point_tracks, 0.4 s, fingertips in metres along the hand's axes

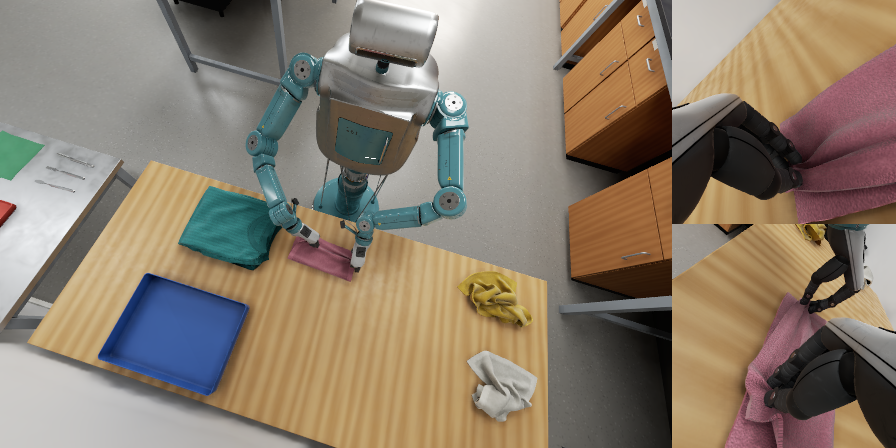R -105 72 1108, -6 37 93, 88 47 -13, 1, tips 15 37 125, 21 53 126, 4 53 124. L 73 160 1088, -8 37 92, 8 -92 38, 4, tips 12 -35 124, 22 -52 126, 4 -54 125. Base. Camera 1887, 7 -36 -93
0: (309.1, 230.4, 0.997)
1: (307.8, 239.0, 1.110)
2: (312.1, 241.3, 1.107)
3 thumb: (0.015, 0.037, 0.125)
4 index: (0.021, 0.053, 0.126)
5 middle: (0.004, 0.053, 0.124)
10: (357.3, 254.1, 0.977)
11: (353.0, 259.1, 1.093)
12: (352.6, 264.7, 1.084)
13 thumb: (0.012, -0.035, 0.124)
14 index: (0.022, -0.052, 0.126)
15 middle: (0.004, -0.054, 0.125)
base: (0.000, 0.000, 0.000)

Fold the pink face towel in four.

0: (307.7, 229.8, 0.999)
1: (302.1, 235.9, 1.114)
2: (315.2, 243.1, 1.106)
3 thumb: (0.014, 0.016, 0.123)
4 index: (0.020, 0.078, 0.124)
5 middle: (0.004, 0.074, 0.125)
10: (357.4, 252.6, 0.982)
11: (353.4, 253.0, 1.105)
12: (352.5, 267.9, 1.081)
13 thumb: (0.016, -0.016, 0.124)
14 index: (0.020, -0.079, 0.124)
15 middle: (0.004, -0.072, 0.125)
